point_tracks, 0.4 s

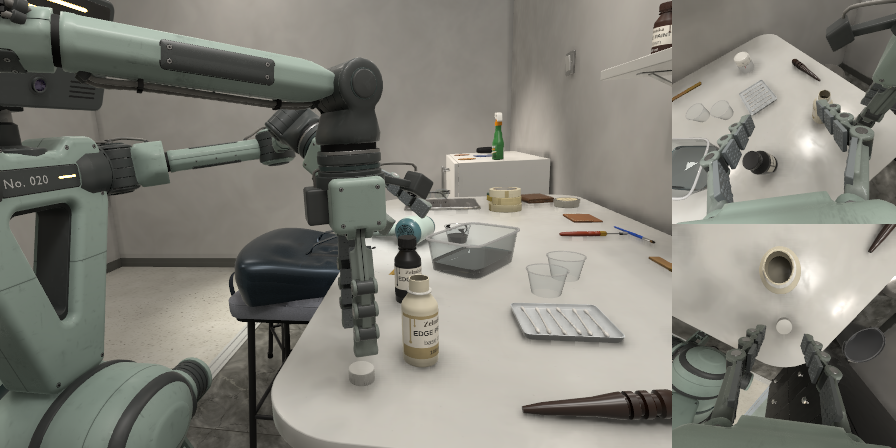R 24 109 449, 6 98 21, 17 20 -97, 55. L 93 -12 560, 68 63 -38, -62 22 -75, 92. Camera 267, -6 -98 -21
0: (351.1, 214.7, 0.424)
1: (350.0, 309.0, 0.485)
2: (365.2, 338.8, 0.412)
10: (342.4, 163.7, 0.606)
11: (381.0, 222.9, 0.518)
12: (422.0, 206.4, 0.602)

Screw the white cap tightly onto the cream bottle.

0: (353.8, 252.9, 0.432)
1: (353.4, 343.2, 0.488)
2: (366.2, 372.4, 0.427)
10: (342.6, 163.8, 0.606)
11: (381.3, 223.1, 0.518)
12: (422.2, 206.5, 0.602)
